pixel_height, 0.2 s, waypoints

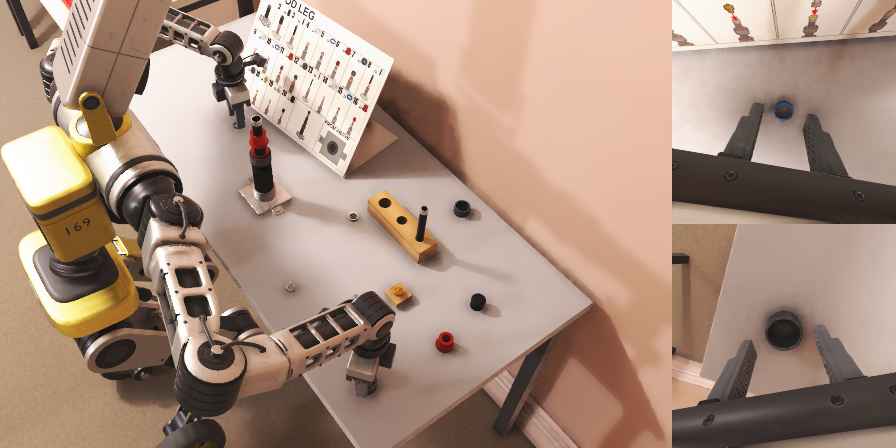R 56 1139 550, 0 100 0, 30 0 95, 60. L -246 1156 1249, -1 100 0, 45 1 -89, 42. Base. Camera 1186, 0 78 62, 100 0 0

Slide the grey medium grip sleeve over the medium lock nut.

R366375040 L236116030
